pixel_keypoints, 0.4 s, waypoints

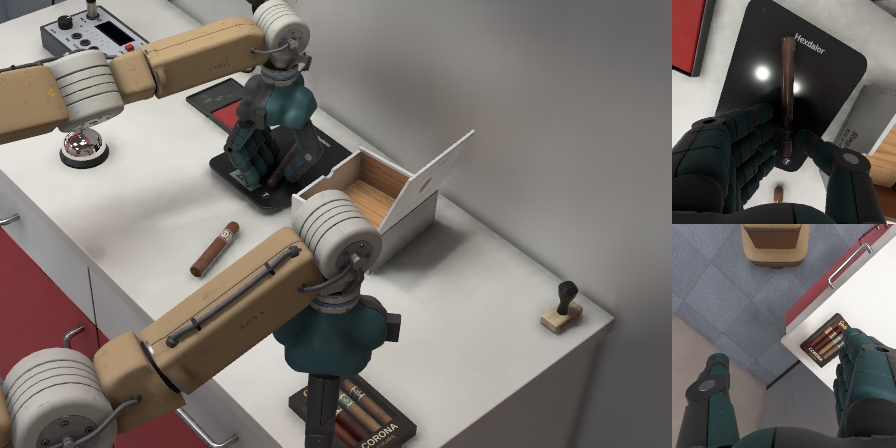R -15 210 1320, -6 75 66, 7 -66 75, 156, tips 0 -96 181, 43 93 184, 14 93 184, -14 93 184, -43 93 184. L -101 -103 1908, -6 75 66, 93 29 -25, 30, tips 0 29 180, 43 -26 184, 14 -26 184, -14 -26 184, -43 -26 184. Camera 1239, 5 -75 -66

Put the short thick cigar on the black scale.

R493660500 L441320493457410495426398496t500504500i500495500m500495500r500495500l500495500
